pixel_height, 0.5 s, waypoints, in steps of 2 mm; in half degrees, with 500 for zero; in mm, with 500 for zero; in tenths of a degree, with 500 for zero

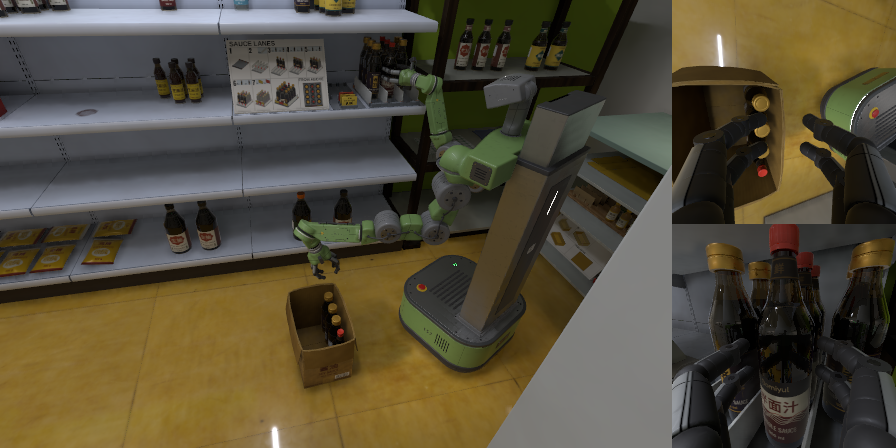R 274 451 1809, -61 -1 79, 79 -1 61, 75, tips 18 -46 147, 18 45 147, -18 45 147, -18 -44 147. L -3 1087 1107, 35 93 10, 89 -36 26, 39, tips 19 28 146, 18 -27 147, -18 -27 146, -18 28 146. Base. Camera 1489, 2 60 80, 100 -3 0

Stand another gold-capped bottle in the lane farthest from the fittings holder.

R411071537498499500498t500501500m500500500r500500500 L327270201500500500499t500500500i500500500m500500500r500500500 B500500500
